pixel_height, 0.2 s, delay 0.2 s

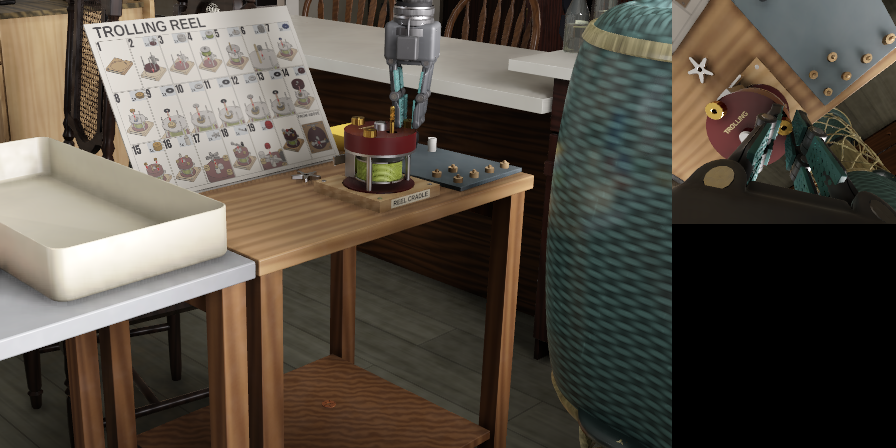R 121 344 1543, -1 100 -1, 96 1 -27, 16. Camera 473, 0 33 95, 100 -1 0

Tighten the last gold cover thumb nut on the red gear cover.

R409113130500612498493
